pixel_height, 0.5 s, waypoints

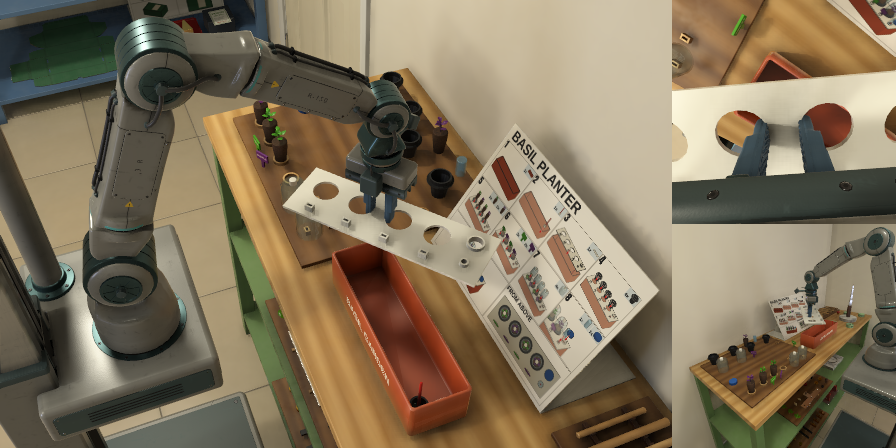R 62 963 939, 1 100 0, 86 -1 -51, 26. Base. Camera 1174, -1 73 69, 100 1 0

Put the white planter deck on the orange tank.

R391260162500568500492 B500500500
